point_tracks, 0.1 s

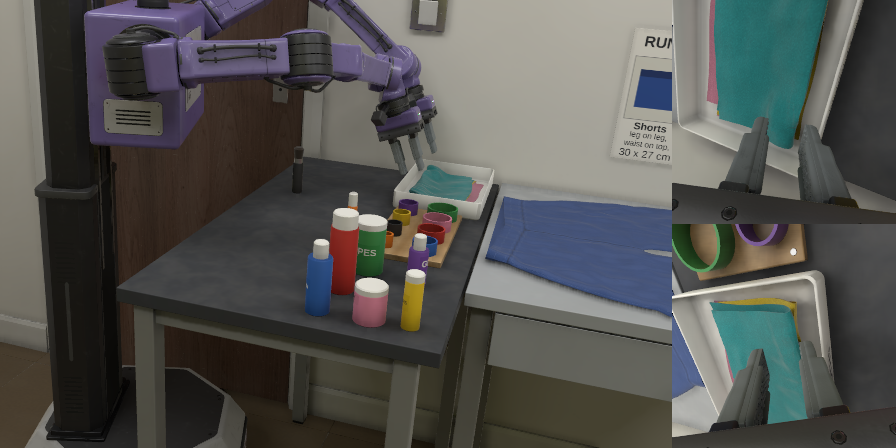R 167 -128 1649, 30 93 23, -91 20 36, 29. L 217 -180 1807, 29 93 23, -91 20 36, 29. Base. Camera 517, 7 -94 -34
0: (395.4, 113.0, 1.622)
1: (421.1, 162.6, 1.640)
2: (400.0, 167.8, 1.658)
10: (411.0, 100.6, 1.780)
11: (414.8, 150.9, 1.816)
12: (434.1, 146.1, 1.798)
base: (0.000, 0.000, 0.000)

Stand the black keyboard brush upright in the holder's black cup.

0: (389.7, 88.0, 1.608)
1: (414.8, 138.9, 1.627)
2: (391.3, 144.0, 1.646)
10: (406.4, 76.8, 1.765)
11: (407.0, 128.2, 1.804)
12: (428.7, 123.6, 1.785)
